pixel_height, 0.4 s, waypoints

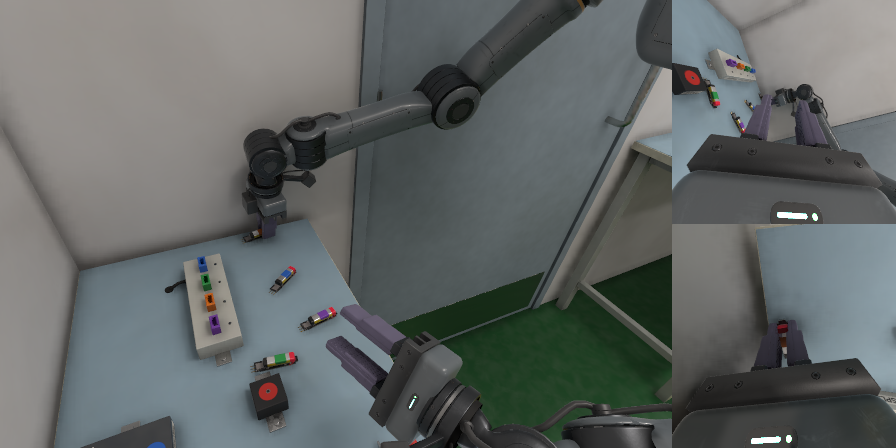R -143 530 665, -11 98 18, 51 21 -84, 14. L 21 375 280, -71 0 71, 35 -87 35, 36. Base. Camera 547, 1 61 79, 100 -2 0

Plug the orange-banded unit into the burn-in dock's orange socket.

R275220101483490510495 L347330172 B500500500
